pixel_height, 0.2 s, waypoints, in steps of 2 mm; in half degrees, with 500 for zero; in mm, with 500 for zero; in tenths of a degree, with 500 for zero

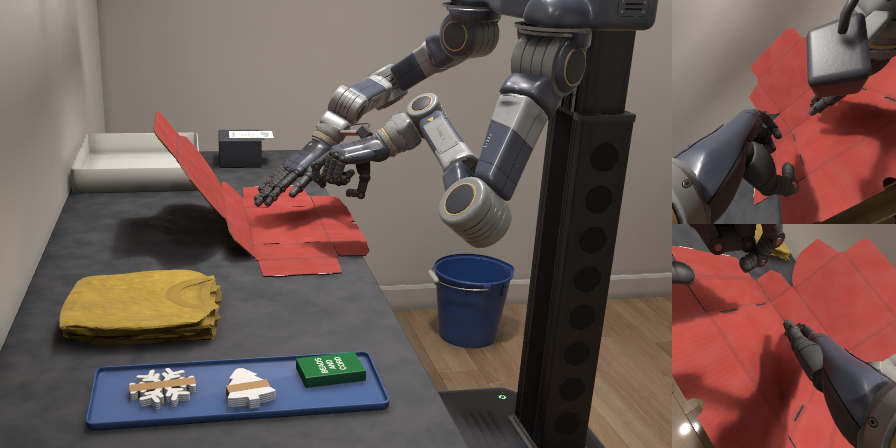R -53 546 1659, -2 100 -2, -81 -3 -58, 30, tips 56 104 74, 27 143 97, 4 154 102, -17 143 100, -39 121 88. L 10 478 1534, -33 94 -6, 94 33 11, 26, tips 16 -19 106, 16 -75 108, 6 -44 74, -10 -40 66, -21 -39 59. Base. Camera 1355, 1 33 94, 100 -3 0

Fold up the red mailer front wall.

R298202408500482499499t500500500i500500500m499499500r500503496l500499500 L336194435499497506501t500500500i500501500m500500500r500500500l501500500 B500500500
